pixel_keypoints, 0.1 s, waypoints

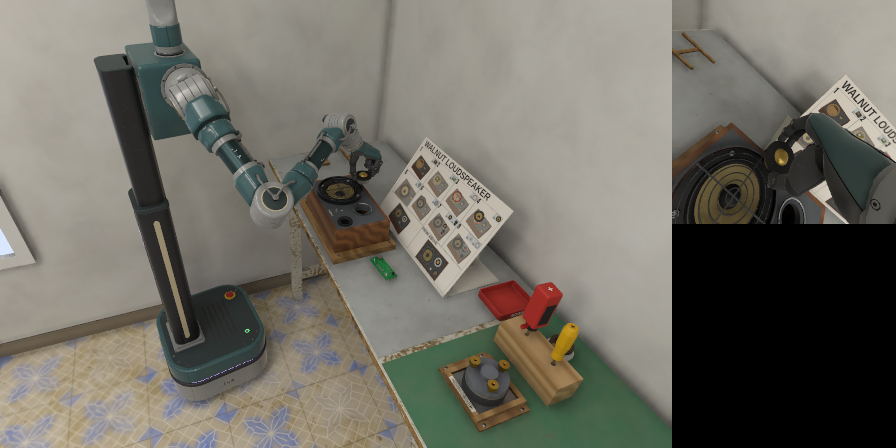R 87 -160 1395, -4 78 62, 86 -29 42, 47, tips 15 15 124, 24 78 125, 6 78 125, -10 42 56, -22 41 51. Base. Camera 898, 3 -79 -62

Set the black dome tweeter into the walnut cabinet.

R529387466519442470533435466t501517497i499492499m500491498r500500500l500500500 B500500500
